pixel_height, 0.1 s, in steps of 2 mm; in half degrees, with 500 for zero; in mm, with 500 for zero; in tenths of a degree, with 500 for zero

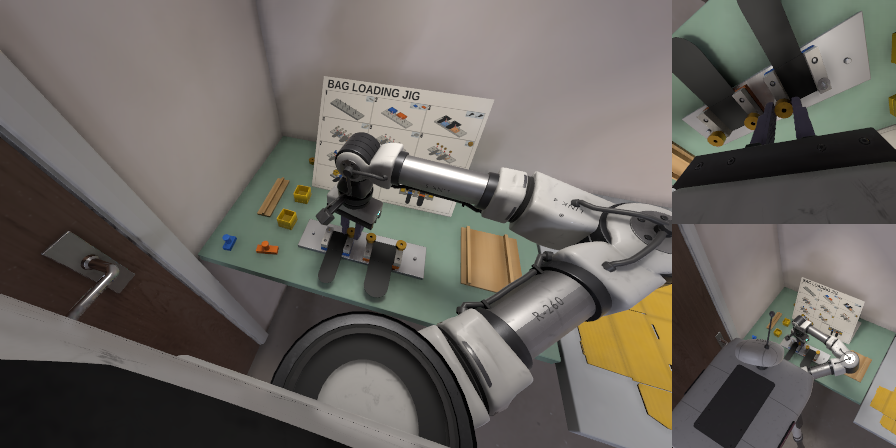R 38 497 344, 0 100 0, -85 0 53, 23. Base. Camera 1377, 0 81 59, 100 0 0

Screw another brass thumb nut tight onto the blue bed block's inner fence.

R350231439499559500477 B500500500
